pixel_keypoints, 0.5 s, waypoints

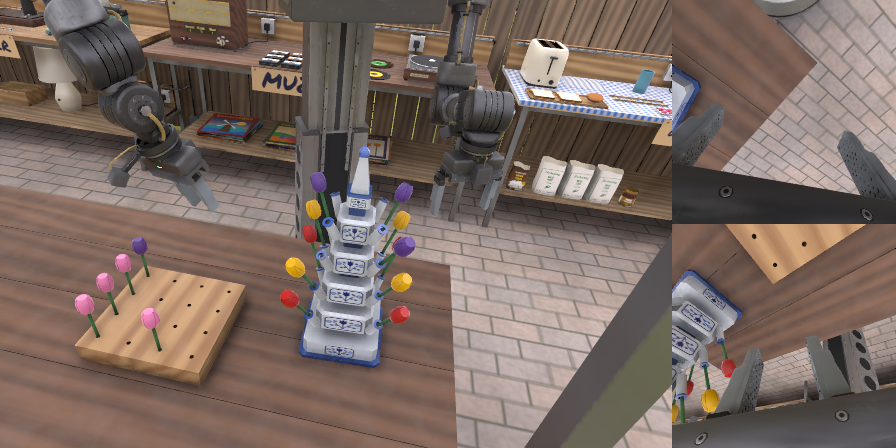R -249 -43 773, 29 65 70, -81 -22 54, 43. L 264 -39 878, -7 81 59, 96 -11 26, 110. Camera 691, 7 -81 -59

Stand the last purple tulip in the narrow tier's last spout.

R256444564305512568290494566 L637395500
